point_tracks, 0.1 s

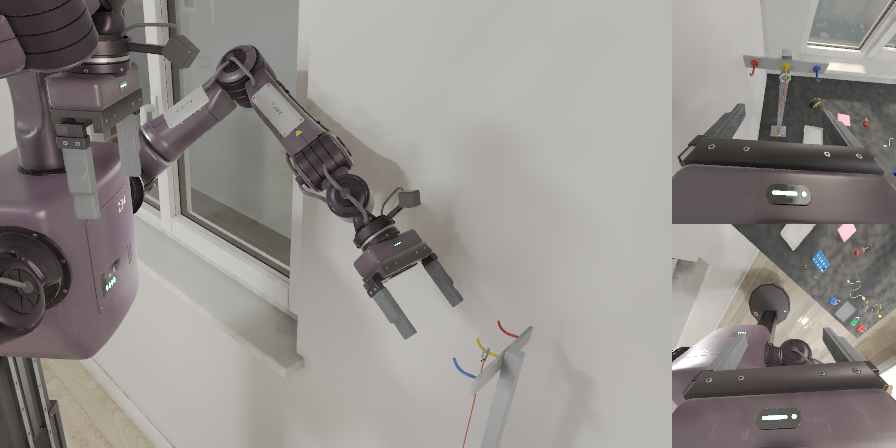R -242 -43 561, -7 90 43, 0 43 -90, 110. L 137 127 750, 55 80 -25, -69 26 -67, 110. Base. Camera 1739, 7 -90 -43
0: (95.6, 68.7, 0.509)
1: (131.2, 163.3, 0.619)
2: (84.1, 207.8, 0.502)
10: (382.5, 244.2, 0.780)
11: (403.1, 329.3, 0.706)
12: (454.5, 295.3, 0.794)
base: (0.000, 0.000, 0.000)

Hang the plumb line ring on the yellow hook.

done
